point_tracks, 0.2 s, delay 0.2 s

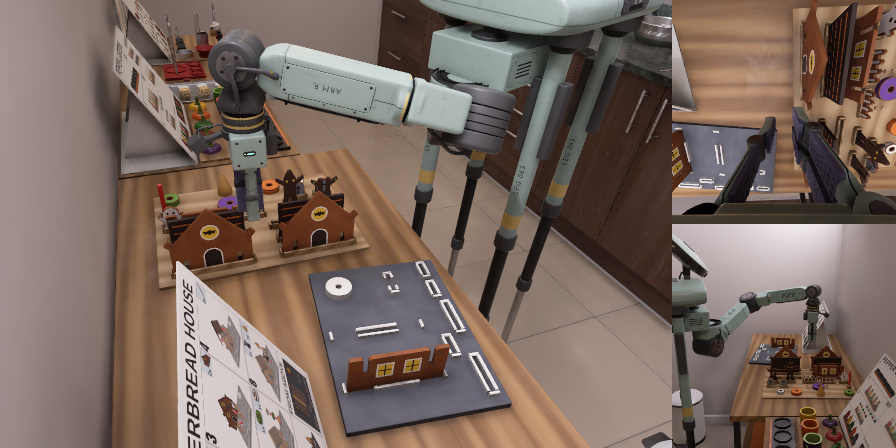R -143 -31 795, -3 81 59, -29 -57 77, 21. Base. Camera 618, 3 -81 -59
0: (244.6, 140.8, 0.724)
1: (252.5, 211.7, 0.779)
2: (248.9, 198.6, 0.811)
base: (0.000, 0.000, 0.000)

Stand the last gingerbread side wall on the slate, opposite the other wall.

0: (209.1, 117.5, 0.774)
1: (218.6, 185.6, 0.829)
2: (216.0, 174.2, 0.861)
